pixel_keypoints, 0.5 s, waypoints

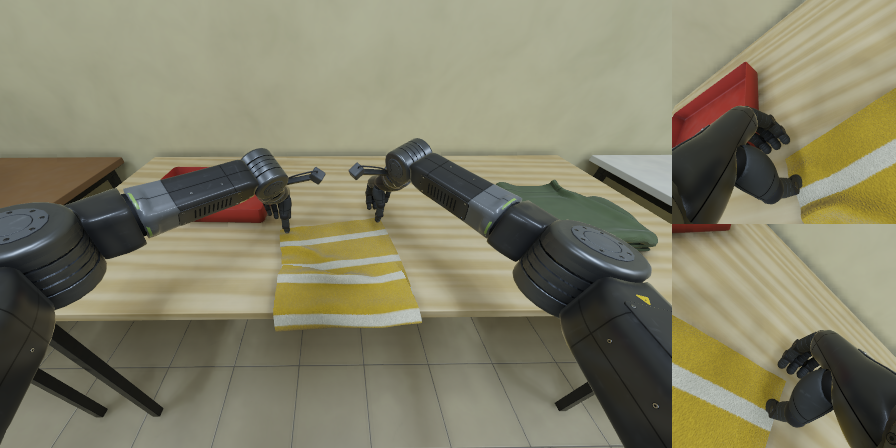R 106 -36 708, -3 78 62, -18 -62 77, 43, tips 15 18 125, 21 75 126, 4 75 126, -13 76 122, -28 78 109. L -131 -7 679, 3 78 63, 17 61 -77, 43, tips 15 -18 124, 21 -75 125, 4 -76 125, -12 -77 122, -27 -78 109. Base. Head 0 29. Camera 469, 0 -78 -63

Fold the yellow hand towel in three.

R540424530538489533532473522t500500500i500500500m500501500r500500500l500500500 L443438524451506528451487517t500500500i500500500m500500500r500501500l500500500 B500500500 E500500
